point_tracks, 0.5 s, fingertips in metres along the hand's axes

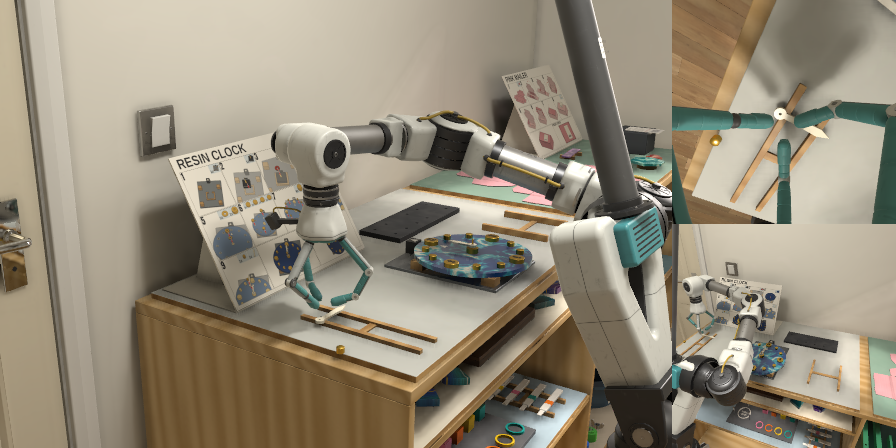R -23 158 1353, 1 95 30, 59 -25 77, 26, tips 0 -19 167, 16 10 167, -17 10 167. Base. Camera 1418, 0 -95 -30
0: (320.9, 249.1, 1.316)
1: (313.8, 319.3, 1.335)
2: (329.7, 310.1, 1.370)
3 thumb: (0.000, -0.019, 0.167)
4 index: (0.016, 0.010, 0.167)
5 middle: (-0.017, 0.010, 0.167)
base: (0.000, 0.000, 0.000)

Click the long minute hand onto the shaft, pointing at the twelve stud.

0: (318.5, 253.4, 1.313)
1: (310.8, 323.6, 1.332)
2: (326.6, 314.6, 1.367)
4 index: (0.016, 0.009, 0.167)
